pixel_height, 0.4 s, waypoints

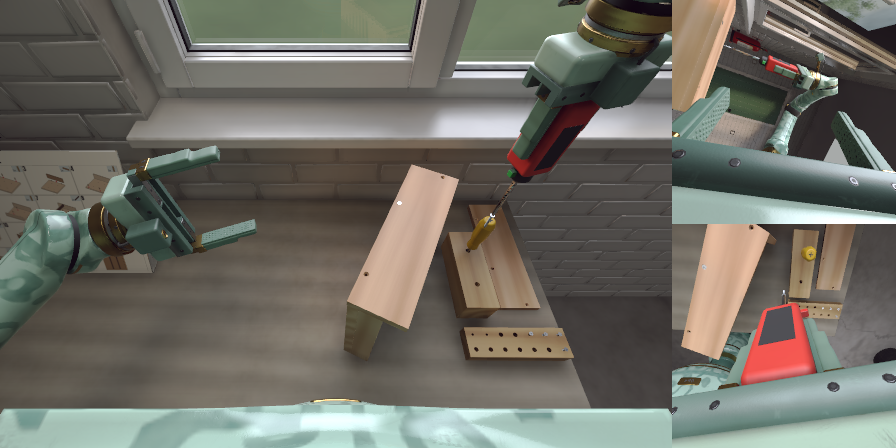R 253 254 299, 0 100 -1, 96 0 28, 42. L -133 298 251, 96 -12 25, -16 -98 14, 110. Base. Head 0 55. Camera 703, 0 82 57, 100 0 0

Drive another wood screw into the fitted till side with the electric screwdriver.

R501073493501500500490 L229195405 B500500500 E500500
